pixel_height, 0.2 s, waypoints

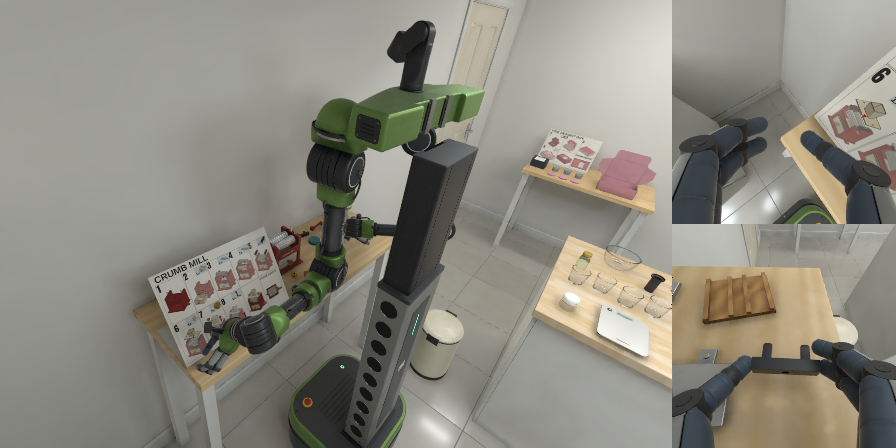R 219 924 1360, 51 66 55, 79 -10 -61, 61, tips 0 -39 146, 12 36 146, -12 41 147. L -267 858 604, -63 77 -12, -19 0 98, 32, tips 0 25 145, 12 -24 146, -12 -24 147. Base. Camera 981, 6 53 84, 99 -11 0

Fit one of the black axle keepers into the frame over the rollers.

R355236073487502510485t500504500i500500500m500494500 L205358123500500500499t500500500i500500500m500500500 B500500500
